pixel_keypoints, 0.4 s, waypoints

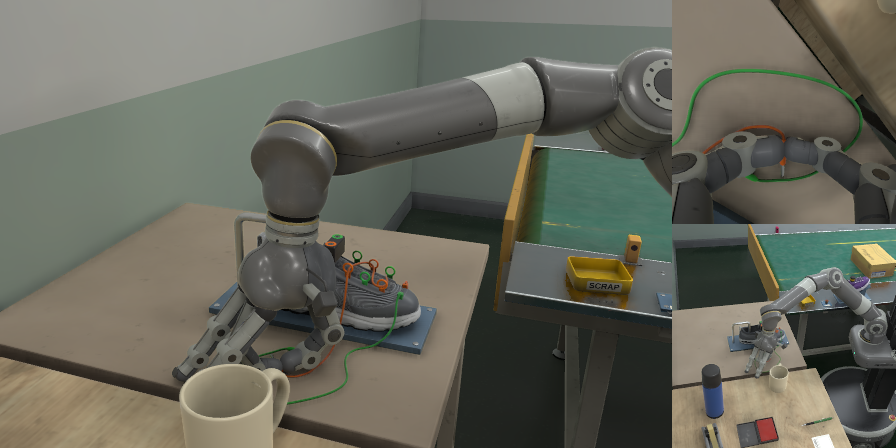R -68 180 752, -10 94 34, -90 6 -44, 0, tips 0 -11 157, 30 115 165, 0 9 160, -30 112 168. Camera 452, 1 -93 -37

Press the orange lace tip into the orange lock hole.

R451578497451709497436713497t500517488i500490507m500472479r500498502
